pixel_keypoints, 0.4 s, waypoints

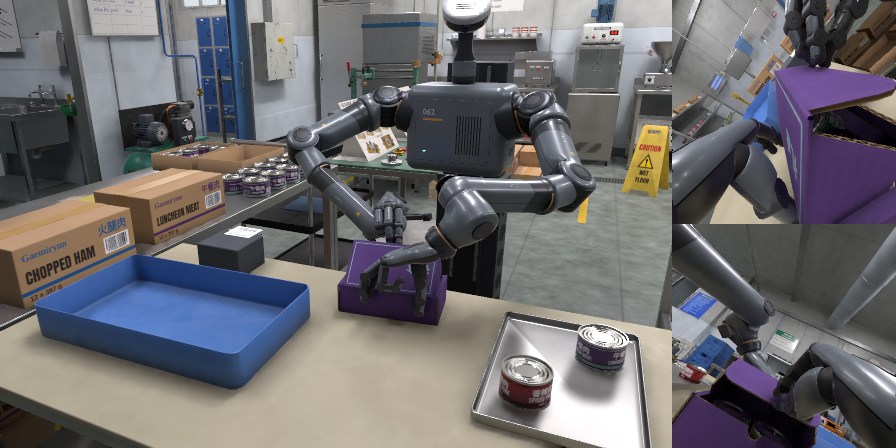R 128 40 1124, -5 76 -64, -19 -64 -74, 0, tips 16 39 124, 24 50 125, 6 48 123, -13 41 63. L 110 149 1007, -21 97 16, 95 24 -22, 88, tips 17 5 124, 28 -99 125, 6 -100 125, -13 -40 67. Base. Camera 1371, -2 -95 -32

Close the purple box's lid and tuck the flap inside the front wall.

R556471496558539498556528493t502512495i500494498m500496499r500500499 L570526502584626501528603502t502501500i500500500m500500500r500500500 B500500500
